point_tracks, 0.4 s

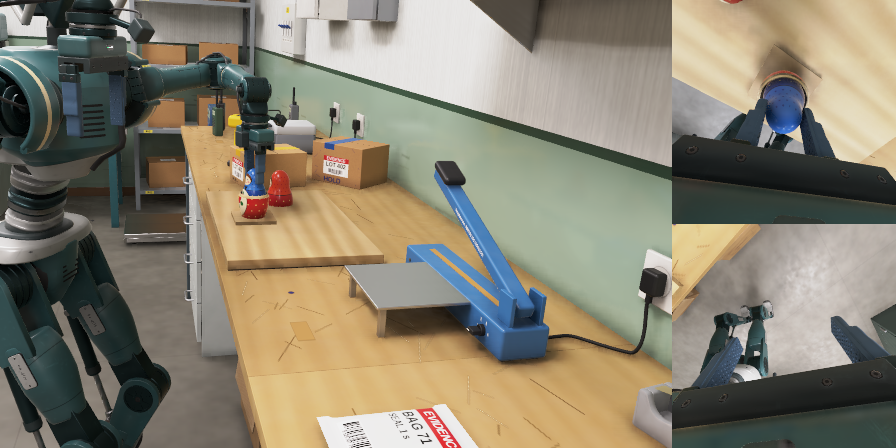R -347 -148 965, -5 96 28, -17 27 -95, 110. L -199 -115 1619, -4 96 29, 57 26 -78, 41. Base. Camera 1373, 5 -96 -28
0: (92.6, 35.5, 0.931)
1: (118.3, 115.7, 1.027)
2: (72.4, 127.1, 0.903)
10: (254.0, 126.8, 1.585)
11: (259.6, 178.5, 1.595)
12: (247.6, 173.4, 1.643)
base: (0.000, 0.000, 0.000)

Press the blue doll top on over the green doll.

0: (92.7, 35.4, 0.931)
1: (118.3, 115.7, 1.027)
2: (72.5, 127.0, 0.904)
10: (254.0, 127.2, 1.585)
11: (261.0, 179.5, 1.590)
12: (246.3, 173.2, 1.649)
